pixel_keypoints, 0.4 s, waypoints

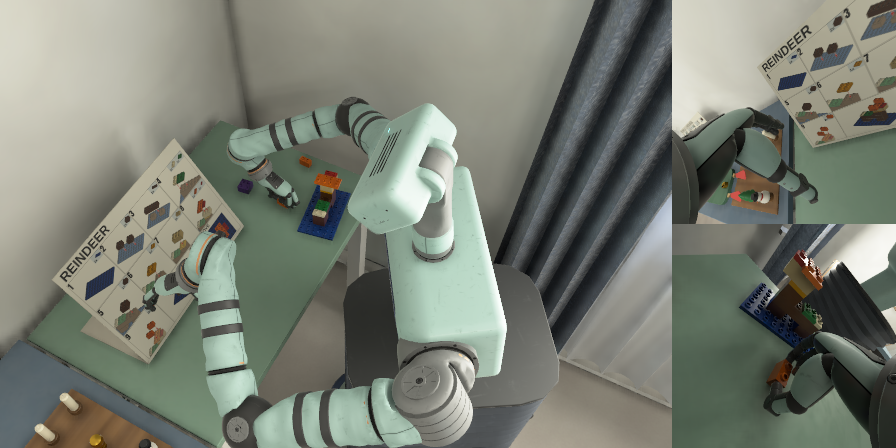R -139 -53 1638, 1 59 81, 84 43 -32, 16, tips 14 18 91, 14 58 91, 5 36 59. L -311 154 1213, 0 59 81, 100 -5 3, 81, tips 13 10 103, 18 -89 104, 3 -89 105. Base. Camera 1303, 0 -58 -81

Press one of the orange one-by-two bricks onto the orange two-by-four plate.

R444425500444466498451471501t501512496i502488495m500500496 L329567500368613500317617500
